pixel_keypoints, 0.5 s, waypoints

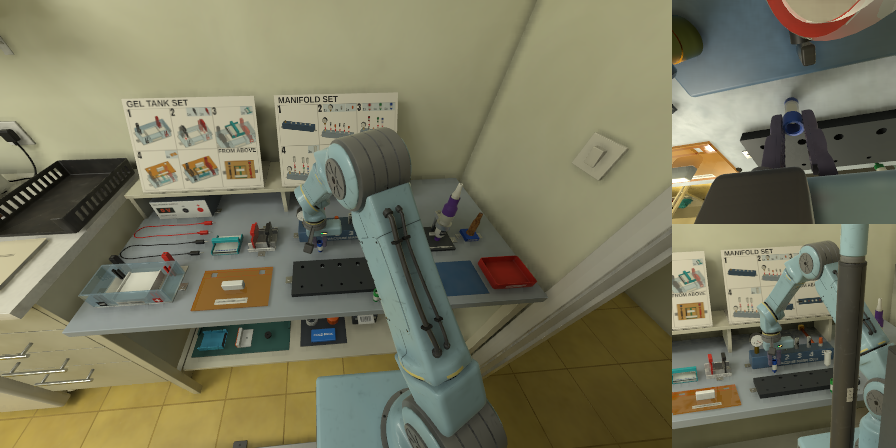R -62 63 782, 1 71 70, 100 -6 6, 18. Base. Head -4 44. Camera 636, 0 -72 -70

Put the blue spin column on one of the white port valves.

R482460447480506453487505452 B500500500
